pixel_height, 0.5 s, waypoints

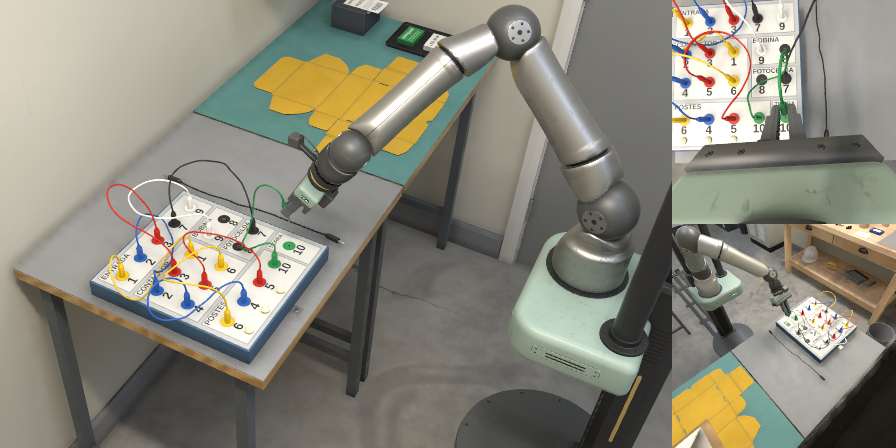R -30 1139 1314, -49 84 23, 41 -1 91, 11. Camera 1284, 4 67 74, 100 -6 0

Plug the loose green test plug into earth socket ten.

R293228093513501529489
